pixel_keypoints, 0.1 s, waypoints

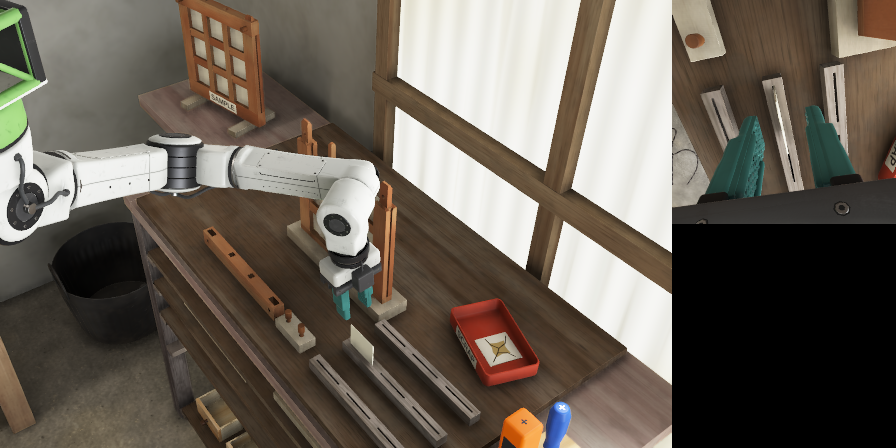R 32 141 1385, 8 73 68, 81 -44 38, 36. Base. Camera 1980, 0 -77 -64

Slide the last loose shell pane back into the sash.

R526587511512669506537649508 B500500500
